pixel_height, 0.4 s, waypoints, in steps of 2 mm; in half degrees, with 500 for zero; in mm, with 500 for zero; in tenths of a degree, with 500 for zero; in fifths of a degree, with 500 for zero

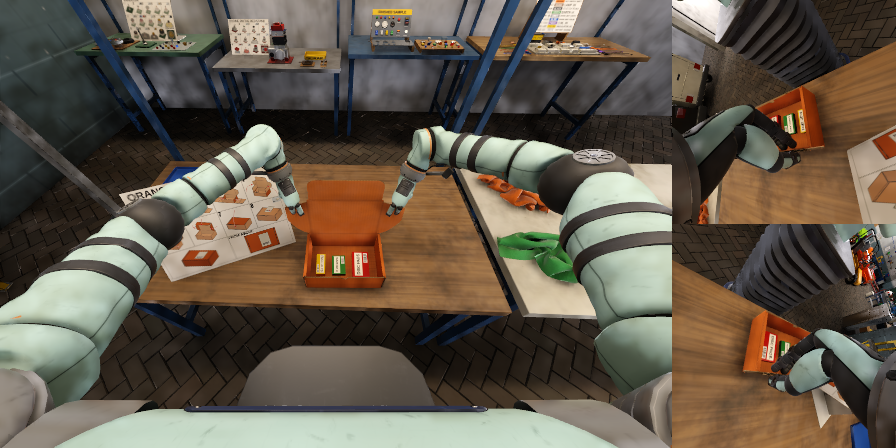R 178 498 443, 0 97 25, -58 21 -79, 8, tips 12 27 105, 18 44 106, 3 51 105. L -126 498 445, 0 96 27, -56 -22 80, 9, tips 13 -26 105, 18 -43 106, 3 -51 106. Base. Head 0 50. Camera 1497, 0 79 62, 100 0 0

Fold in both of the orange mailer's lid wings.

R395210500501508502492t503522492i499490494m500491496 L293210499500492498491t502478492i499510494m500507496 B500500500
